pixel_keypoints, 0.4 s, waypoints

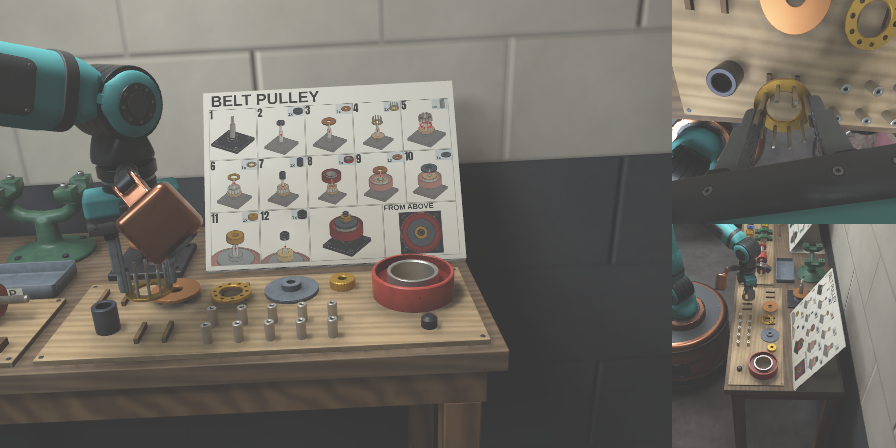R -241 68 792, 6 93 36, 95 -17 28, 48. Camera 418, -5 -93 -36

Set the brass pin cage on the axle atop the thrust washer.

R288322643282448639324439633
